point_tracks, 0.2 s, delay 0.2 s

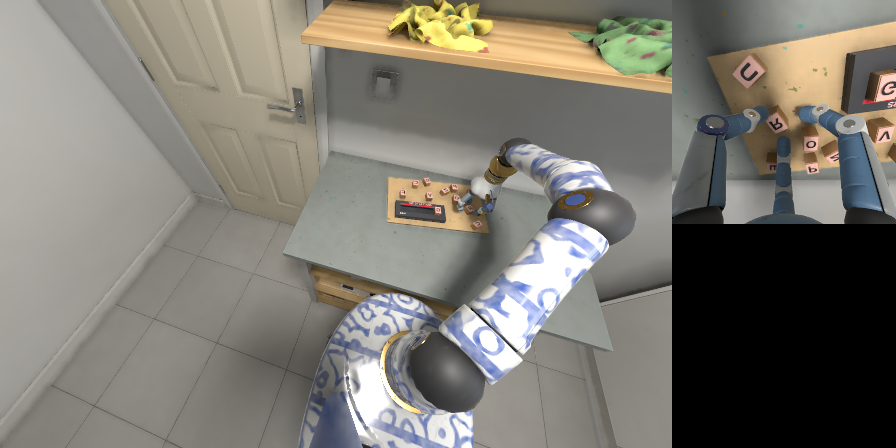R 489 -64 840, 0 53 85, -68 -63 39, 40, tips 0 -28 146, 24 14 146, -25 14 147. Base. Camera 723, 0 -53 -85
0: (487.1, 183.4, 0.738)
1: (476.1, 210.5, 0.829)
2: (461.2, 200.6, 0.852)
3: (0.000, -0.028, 0.146)
4: (0.024, 0.014, 0.146)
5: (-0.025, 0.014, 0.147)
base: (0.000, 0.000, 0.000)

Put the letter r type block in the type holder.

0: (485.2, 185.7, 0.748)
1: (473.3, 211.5, 0.840)
2: (460.9, 203.2, 0.860)
3: (0.000, -0.023, 0.146)
4: (0.020, 0.012, 0.146)
5: (-0.020, 0.012, 0.147)
